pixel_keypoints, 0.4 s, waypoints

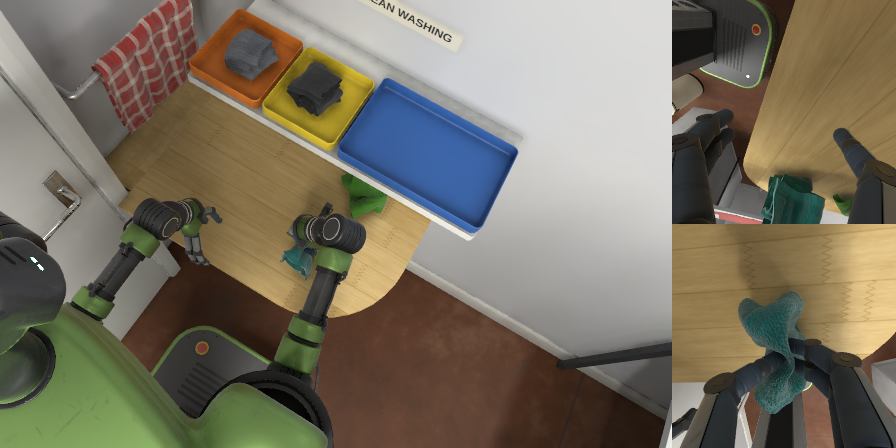R -77 52 1215, -14 30 95, 87 49 -3, 0, tips 0 -7 141, 12 10 145, -12 9 144. L -334 42 1256, 18 51 84, 22 -86 47, 110, tips 0 64 145, 12 -62 147, -12 -62 146. Base. Camera 1284, 11 -36 -93

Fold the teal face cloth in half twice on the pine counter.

R465504514454517511461523513t500520489i500481491m500482491 L354487500382489502364557499t500500500i500500500m500500500 B500500500
